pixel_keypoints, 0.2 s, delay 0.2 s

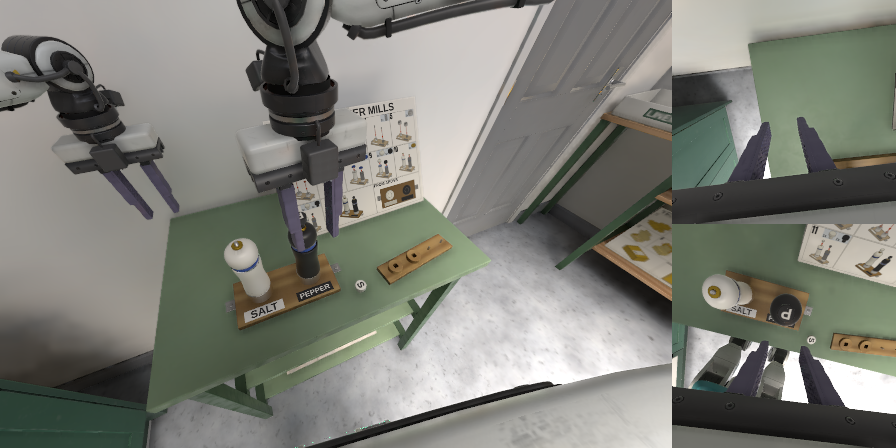R -31 15 344, 1 70 72, 87 -35 33, 47. L -380 -33 486, 0 69 72, 91 -30 28, 40. Base. Camera 470, 0 -69 -72

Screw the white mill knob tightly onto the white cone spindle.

R478427515468543495499508527 L287402500341470500309482500 B500500500
